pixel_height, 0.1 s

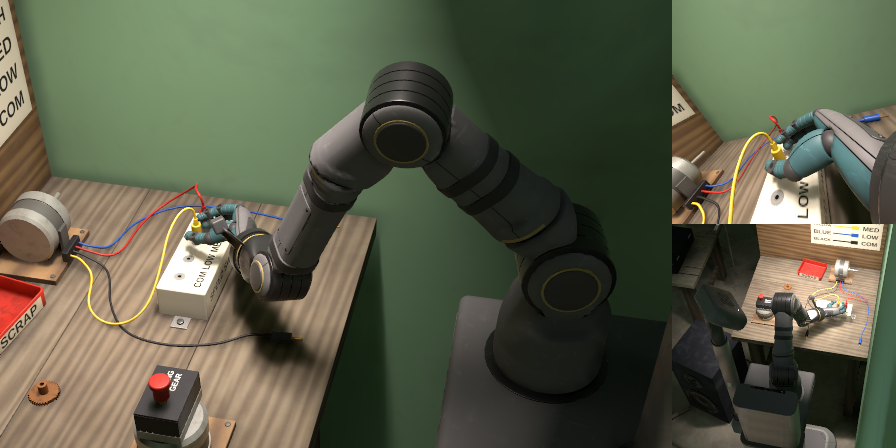R -197 885 1112, -86 37 36, 38 -1 93, 26, tips 13 21 104, 17 58 106, 3 61 105. Base. Camera 960, 0 62 78, 100 0 0

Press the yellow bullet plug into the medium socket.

R196220088491496472499t500500500i500500500m500498500 B500500500
